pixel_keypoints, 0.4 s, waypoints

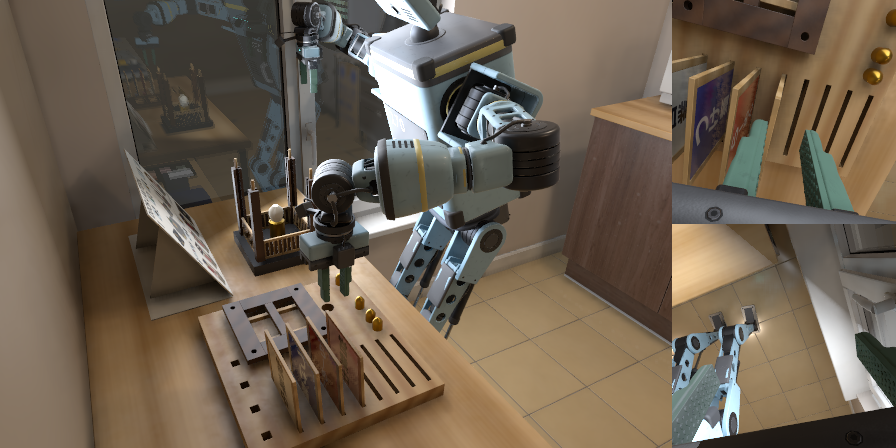R -87 -446 1628, 1 87 49, -31 -46 83, 110. L -2 121 919, 1 87 49, 89 -22 39, 28. Base. Camera 757, -1 -87 -49

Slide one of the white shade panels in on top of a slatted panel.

R470232500 L508537449521619453496632452 B500500500
